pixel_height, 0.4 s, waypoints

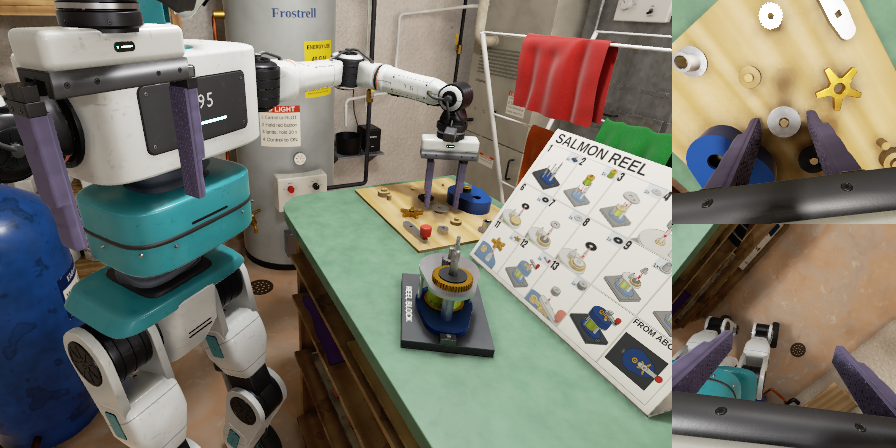R -194 186 397, 0 100 0, -53 0 -85, 128. L 271 442 998, 0 100 0, -99 0 13, 58. Base. Camera 476, 1 45 89, 100 -1 0

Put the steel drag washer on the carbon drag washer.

R140206290 L440204027500500500471 B500500500
